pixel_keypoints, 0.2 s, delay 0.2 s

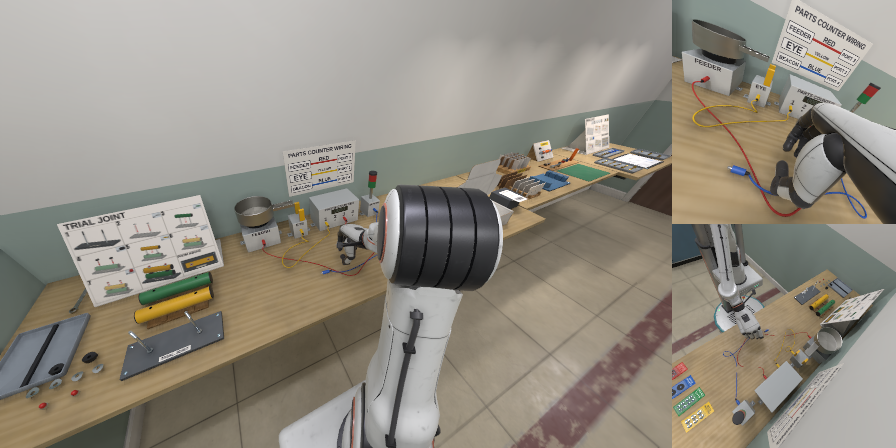R 22 122 895, -26 70 67, -20 -72 67, 8, tips 24 45 154, 25 89 157, 9 61 106, -14 57 94, -30 56 84. Base. Camera 707, 0 -80 -60

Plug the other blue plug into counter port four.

R509524493501562478498551488t500500500i500499500m499500500r500500499l500500500 B500500500
